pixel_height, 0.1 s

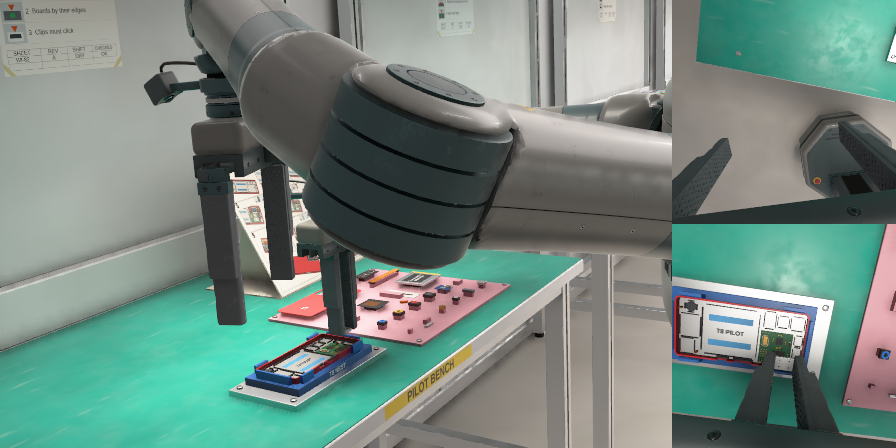R -21 419 1207, 1 100 0, 58 -1 82, 21. L -91 229 782, 0 100 0, 27 0 96, 128. Camera 476, -2 22 98, 100 7 0

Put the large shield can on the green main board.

R339331047499500501496 L258287246500500500500
